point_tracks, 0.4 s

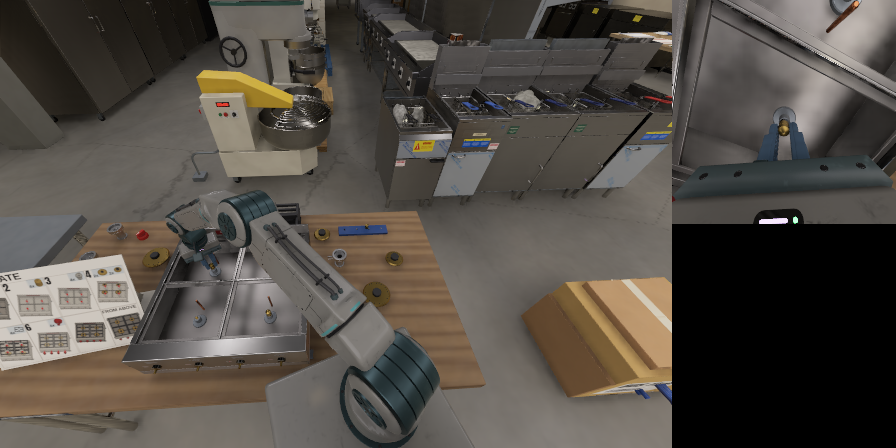R -442 142 893, 0 69 72, -84 40 -38, 15. Base. Head -21 46. Camera 855, 0 -69 -72
0: (196.6, 241.4, 0.806)
1: (215.1, 260.8, 0.900)
2: (205.0, 265.3, 0.886)
base: (0.000, 0.000, 0.000)
head: (-0.372, 0.809)

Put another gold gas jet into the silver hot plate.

0: (197.2, 241.9, 0.809)
1: (213.4, 262.9, 0.897)
2: (207.4, 264.3, 0.893)
